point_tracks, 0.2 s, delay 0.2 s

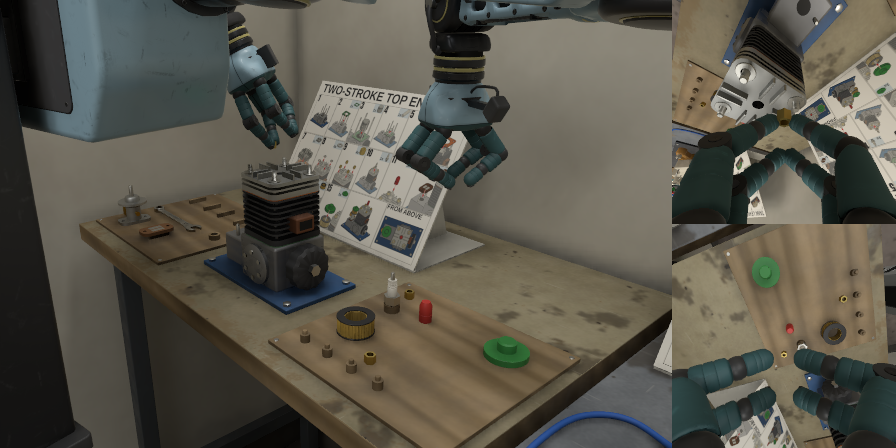R 143 -44 753, 0 94 35, -93 13 -36, 14, tips 19 -15 109, 19 15 109, -19 15 109, -19 -15 109. L -85 -140 923, 46 86 21, 20 -34 92, 8, tips 19 12 131, 19 -12 131, -19 -4 131, -19 7 130. Base. Camera 412, 0 -94 -34
0: (456.1, 91.2, 0.711)
1: (461.0, 186.8, 0.759)
2: (437.6, 189.8, 0.747)
3: (0.019, -0.015, 0.109)
4: (0.019, 0.015, 0.109)
5: (-0.019, 0.015, 0.109)
6: (-0.019, -0.015, 0.109)
10: (240.6, 60.4, 0.897)
11: (282.0, 130.3, 0.936)
12: (276.9, 133.8, 0.910)
13: (0.019, 0.012, 0.131)
14: (0.019, -0.012, 0.131)
15: (-0.019, -0.004, 0.131)
16: (-0.019, 0.007, 0.130)
base: (0.000, 0.000, 0.000)

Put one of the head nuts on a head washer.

0: (457.1, 91.5, 0.711)
1: (461.8, 187.0, 0.759)
2: (438.3, 190.0, 0.747)
10: (279.1, 68.0, 0.859)
11: (320.6, 139.9, 0.899)
12: (319.2, 142.7, 0.881)
13: (0.019, 0.001, 0.126)
14: (0.020, 0.005, 0.123)
15: (-0.019, 0.010, 0.123)
16: (-0.019, -0.007, 0.123)
